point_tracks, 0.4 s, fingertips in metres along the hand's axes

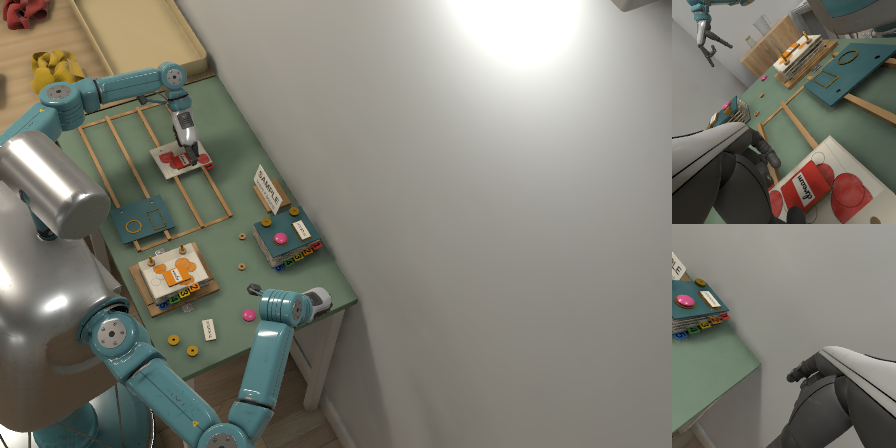R -58 207 1665, -12 55 82, 76 -48 43, 72, tips 15 -12 123, 16 106 124, 6 44 74. L -403 -187 2045, -12 56 82, -52 -74 43, 32, tips 15 -14 109, 16 -80 110, 6 -43 74. Base. Camera 1665, 12 -56 -82
0: (313.8, 291.3, 1.566)
1: (292.0, 328.8, 1.645)
2: (324.5, 306.4, 1.685)
3 thumb: (0.015, -0.012, 0.123)
4 index: (0.016, 0.106, 0.124)
5 middle: (0.006, 0.044, 0.074)
10: (183.6, 124.0, 1.947)
11: (181.3, 146.9, 2.056)
12: (189.7, 160.5, 2.034)
13 thumb: (0.015, -0.014, 0.109)
14 index: (0.016, -0.080, 0.110)
15 middle: (0.006, -0.043, 0.074)
base: (0.000, 0.000, 0.000)

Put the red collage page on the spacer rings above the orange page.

0: (313.7, 291.3, 1.566)
1: (292.0, 328.7, 1.645)
2: (324.3, 306.4, 1.684)
10: (183.1, 124.9, 1.948)
11: (180.9, 147.5, 2.058)
12: (189.3, 161.2, 2.036)
14 index: (0.015, -0.079, 0.110)
